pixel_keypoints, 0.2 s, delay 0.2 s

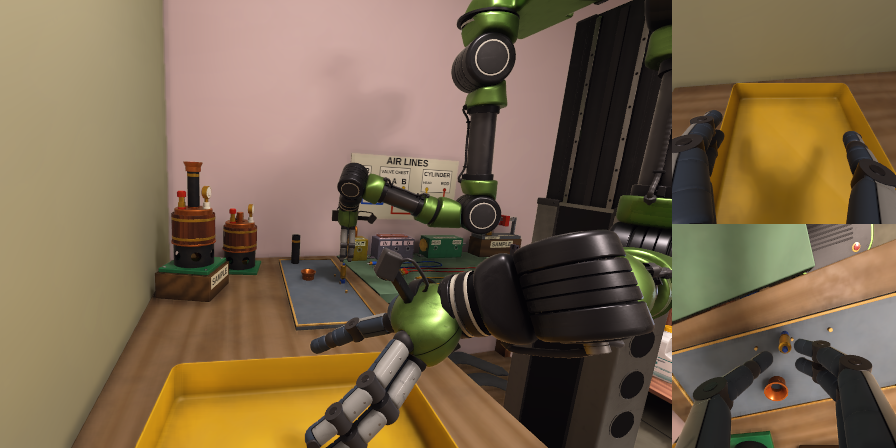R 28 92 990, -6 98 17, 7 18 -98, 23, tips 0 -21 146, 12 19 147, -12 19 147. L -10 156 326, -85 53 1, -9 -16 98, 126, tips 0 75 145, 12 -74 147, -12 -74 147. Base. Camera 361, 6 -98 -18

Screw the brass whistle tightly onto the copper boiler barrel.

R509503507506559501507564512t500507500i500493500m500493500 L591638500 B500500500
